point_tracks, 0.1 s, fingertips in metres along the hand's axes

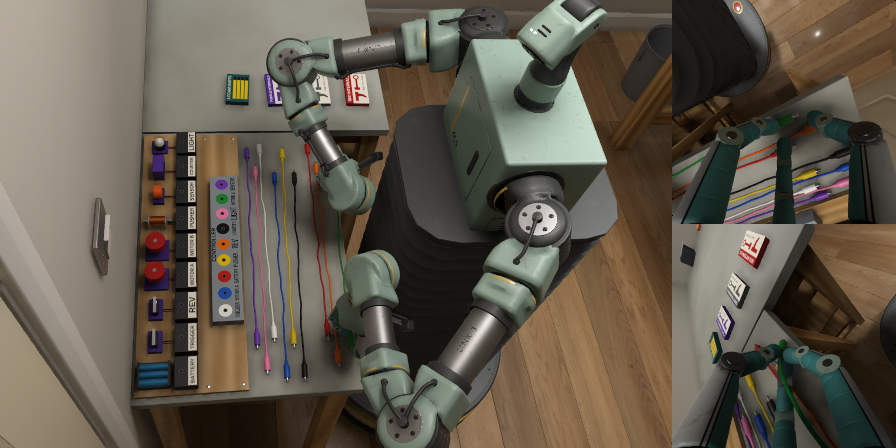R -8 -140 1575, -17 -34 93, -2 94 34, 1, tips 0 -12 147, 5 4 145, -5 5 146. L 34 219 1355, -11 56 82, 14 83 -54, 30, tips 0 38 147, 13 -7 146, -13 -7 146. Base. Camera 1297, 12 -52 -85
0: (340.5, 176.8, 1.464)
1: (331.6, 158.2, 1.571)
2: (331.4, 167.2, 1.579)
3 thumb: (0.000, -0.012, 0.147)
4 index: (0.005, 0.004, 0.145)
5 middle: (-0.005, 0.005, 0.146)
10: (360.9, 305.2, 1.256)
11: (354.3, 344.1, 1.342)
12: (350.3, 321.4, 1.368)
13 thumb: (0.000, 0.038, 0.147)
14 index: (0.013, -0.007, 0.146)
15 middle: (-0.013, -0.007, 0.146)
base: (0.000, 0.000, 0.000)

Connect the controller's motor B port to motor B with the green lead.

0: (341.3, 169.6, 1.445)
1: (332.1, 157.5, 1.558)
2: (332.1, 166.1, 1.563)
3 thumb: (0.000, 0.003, 0.139)
4 index: (-0.009, -0.005, 0.135)
5 middle: (0.009, -0.005, 0.135)
10: (360.9, 305.1, 1.256)
11: (354.3, 344.2, 1.342)
12: (350.3, 321.3, 1.369)
14 index: (0.014, -0.008, 0.147)
15 middle: (-0.014, -0.008, 0.147)
